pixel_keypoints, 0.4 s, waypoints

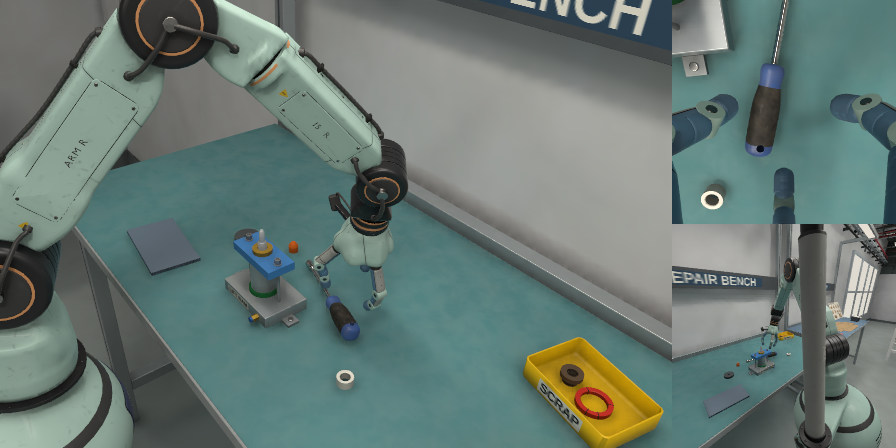R 30 101 1018, -13 69 71, 99 6 12, 76, tips 0 -46 147, 40 23 147, -40 23 147. Base. Camera 1591, 3 -83 -55

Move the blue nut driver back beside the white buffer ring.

R518506535491600504538582523i500500500m500500500 B500500500
